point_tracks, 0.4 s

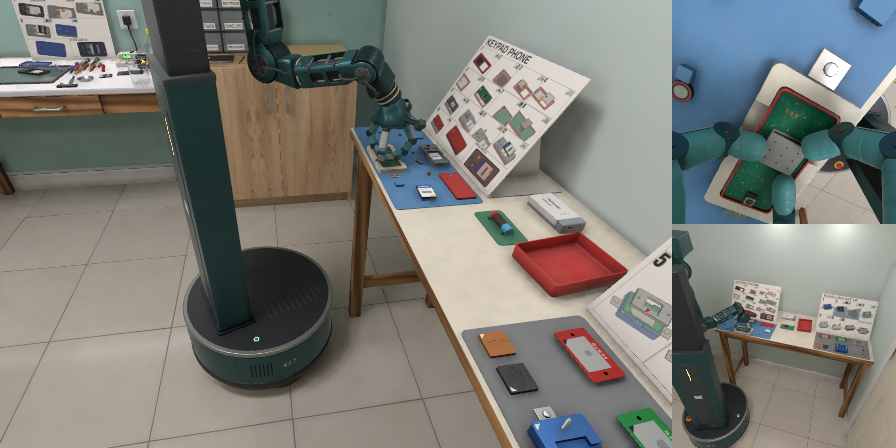R 131 -172 1033, -4 81 59, -99 7 -16, 31, tips 0 -24 137, 20 12 137, -21 12 136. Base. Camera 482, 2 -81 -59
0: (390.9, 112.1, 0.963)
1: (394.7, 156.5, 1.037)
2: (375.8, 157.3, 1.029)
3: (0.000, -0.024, 0.137)
4: (0.020, 0.012, 0.137)
5: (-0.021, 0.012, 0.136)
base: (0.000, 0.000, 0.000)

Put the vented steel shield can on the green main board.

0: (391.1, 113.2, 0.962)
1: (392.1, 157.6, 1.036)
2: (379.0, 158.3, 1.030)
3: (0.000, -0.022, 0.136)
4: (0.015, 0.008, 0.134)
5: (-0.016, 0.008, 0.133)
